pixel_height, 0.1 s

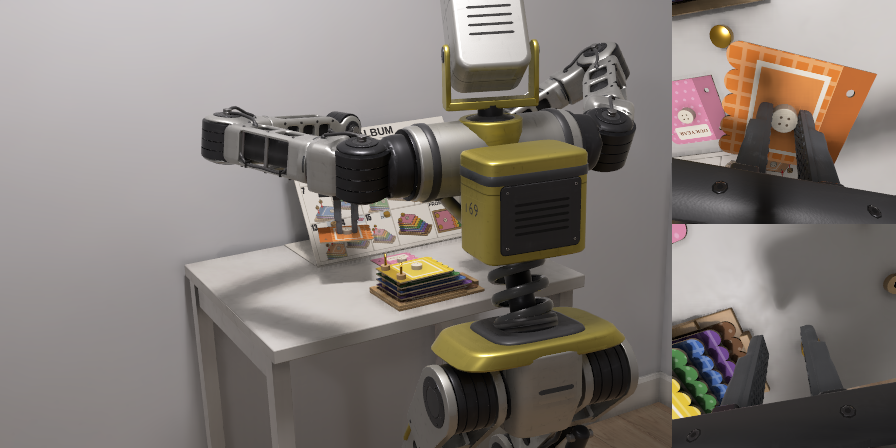R 265 584 1777, -1 100 0, 93 1 36, 29. L -7 537 1776, 0 100 1, -100 0 -7, 20. Base. Camera 653, -2 29 96, 100 5 0

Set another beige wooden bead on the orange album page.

R497241058500502499500 L370228116499486499480 B500500500
